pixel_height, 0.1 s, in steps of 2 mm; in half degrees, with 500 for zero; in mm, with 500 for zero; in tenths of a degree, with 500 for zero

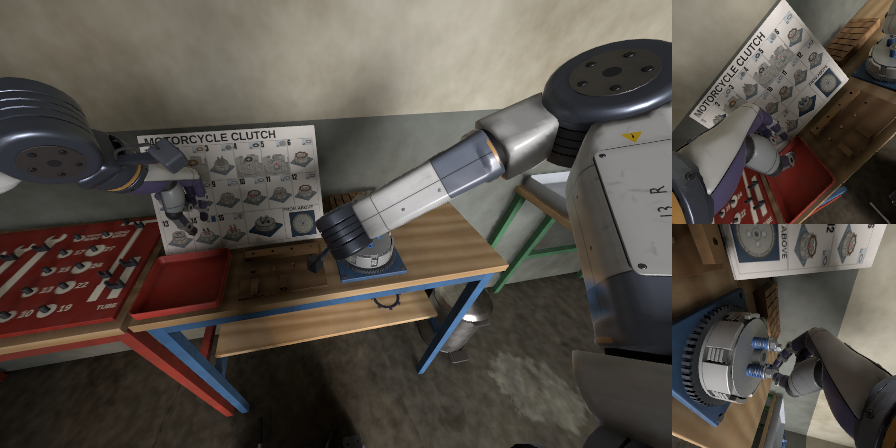R 101 369 425, 69 64 33, -35 -10 93, 0, tips 16 34 124, 24 54 125, 6 44 67, -10 42 60, -21 41 54. L -253 274 325, 0 100 0, -9 0 -100, 11, tips 15 -28 124, 15 -66 126, 7 -43 74, -10 -40 66, -22 -39 59. Base. Camera 1308, 0 65 76, 100 0 0

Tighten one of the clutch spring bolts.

R376226467498520499500t503524490i496480489m500500501r500500500l500500500 L196221516500500500501t500500500i500500500m500500500r500500500l501500500 B500500500
